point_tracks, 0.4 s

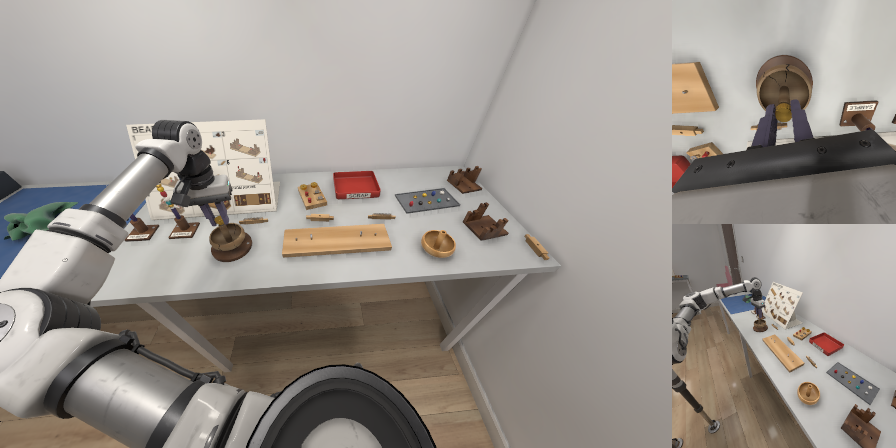R -314 -11 604, 1 72 69, -97 17 -17, 20. Camera 520, 0 -72 -69
0: (199.5, 181.1, 0.521)
1: (226.4, 217.7, 0.608)
2: (210.6, 220.2, 0.601)

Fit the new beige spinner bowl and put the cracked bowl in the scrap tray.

0: (199.1, 180.9, 0.521)
1: (221.9, 215.5, 0.613)
2: (214.2, 222.1, 0.594)
